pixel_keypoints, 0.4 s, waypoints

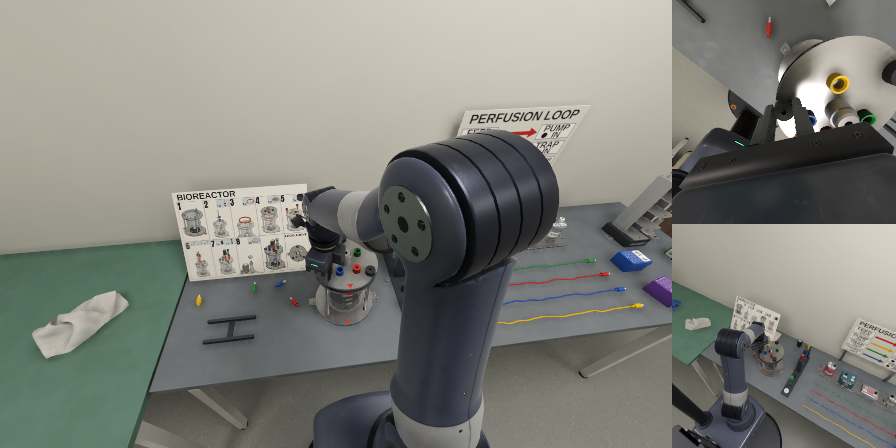R -25 129 669, 0 73 69, 37 -64 68, 25. Base. Head -7 44. Camera 763, 0 -72 -69

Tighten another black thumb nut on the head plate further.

R488526500486582506493566496 B500500500
